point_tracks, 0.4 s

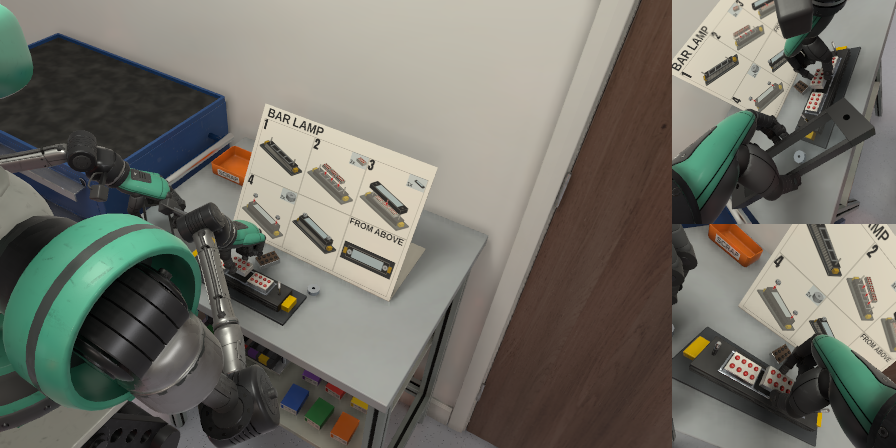R -200 78 1194, -5 74 67, 53 -56 64, 14, tips 15 26 124, 16 65 125, 7 45 63, -10 43 56, -22 42 51. L -373 -1 1206, -5 74 67, -94 19 -28, 47, tips 15 -16 124, 23 -78 125, 7 -78 125, -10 -43 56, -22 -42 51. Base. Camera 939, 5 -74 -67
0: (234.5, 217.4, 1.113)
1: (233.4, 265.3, 1.183)
2: (243.7, 255.6, 1.205)
3: (0.015, 0.026, 0.124)
4: (0.016, 0.065, 0.125)
5: (0.007, 0.045, 0.063)
6: (-0.010, 0.043, 0.056)
7: (-0.022, 0.042, 0.051)
10: (147.7, 177.2, 1.126)
11: (141.0, 225.5, 1.197)
12: (174.0, 219.3, 1.216)
13: (0.015, -0.016, 0.124)
14: (0.023, -0.078, 0.125)
15: (0.007, -0.078, 0.125)
16: (-0.010, -0.043, 0.056)
17: (-0.022, -0.042, 0.051)
base: (0.000, 0.000, 0.000)

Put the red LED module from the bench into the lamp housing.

0: (234.6, 220.2, 1.120)
1: (235.7, 265.7, 1.194)
2: (241.7, 260.0, 1.207)
3: (0.017, 0.045, 0.119)
4: (0.018, 0.047, 0.119)
6: (-0.010, 0.043, 0.055)
7: (-0.021, 0.041, 0.051)
10: (147.6, 177.0, 1.125)
11: (144.6, 224.7, 1.199)
12: (170.4, 219.8, 1.213)
13: (0.019, -0.058, 0.109)
14: (0.021, -0.055, 0.120)
15: (0.006, -0.057, 0.119)
17: (-0.022, -0.041, 0.051)
